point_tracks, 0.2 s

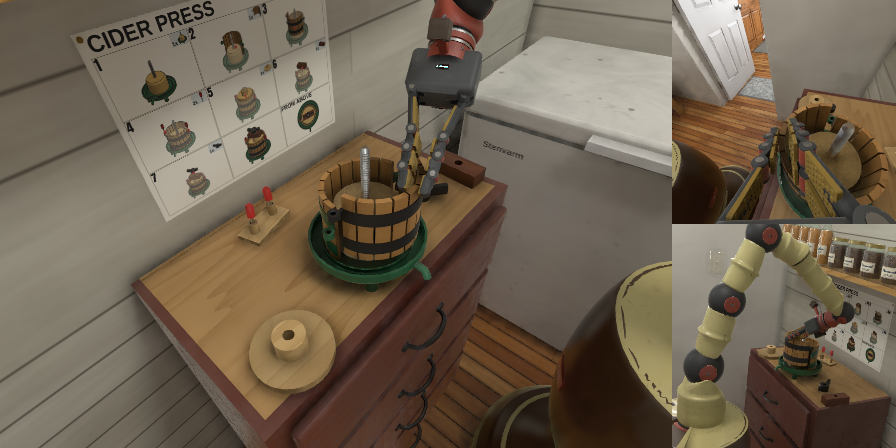R 107 -58 513, -27 96 -12, -91 -21 35, 13. Camera 493, -7 -72 -69
0: (437.2, 96.7, 0.527)
1: (428.2, 181.8, 0.507)
2: (403.6, 177.5, 0.519)

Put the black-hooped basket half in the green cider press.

0: (436.6, 97.2, 0.528)
1: (422.4, 181.0, 0.510)
2: (407.5, 178.3, 0.517)
